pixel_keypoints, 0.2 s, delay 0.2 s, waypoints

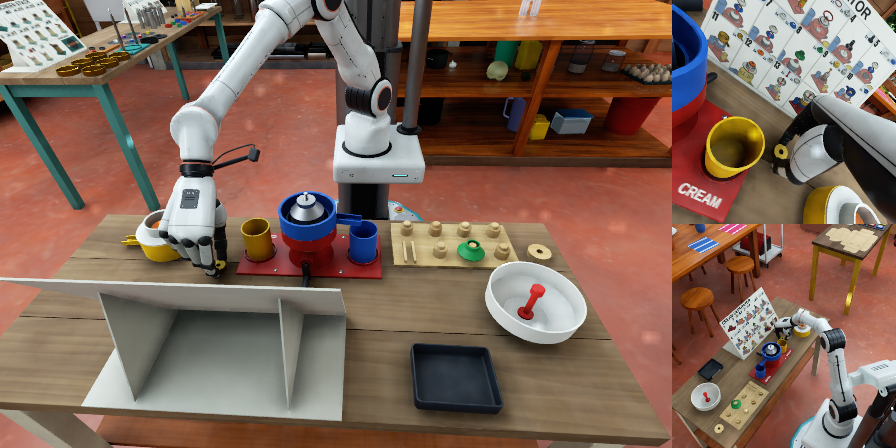R -260 87 782, 3 76 65, -6 65 -76, 14, tips 21 41 176, 22 89 178, 9 64 89, -15 61 79, -31 59 72. Camera 1328, -2 -76 -65

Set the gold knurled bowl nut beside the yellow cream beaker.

R368499504384555498381565512t501509498i501491497m500500500r500500500l501499501
